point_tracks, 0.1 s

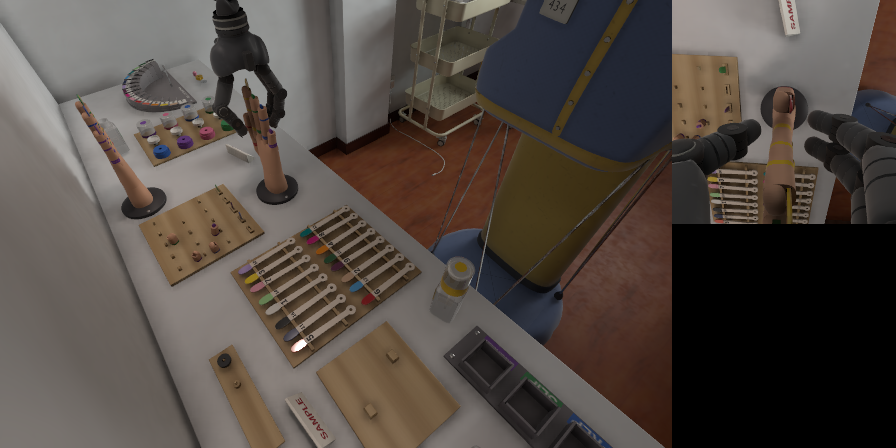R -175 -223 752, 6 70 71, 80 -46 39, 46, tips 0 -35 176, 15 34 178, -15 33 178. Base. Camera 1365, -5 -66 -75
0: (240.5, 63.6, 0.667)
1: (240.9, 125.8, 0.739)
2: (268.0, 115.3, 0.765)
3: (0.000, -0.035, 0.176)
4: (0.015, 0.034, 0.178)
5: (-0.015, 0.033, 0.178)
base: (0.000, 0.000, 0.000)

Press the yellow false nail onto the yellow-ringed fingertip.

0: (242.5, 69.1, 0.676)
1: (241.9, 129.9, 0.748)
2: (268.8, 119.6, 0.774)
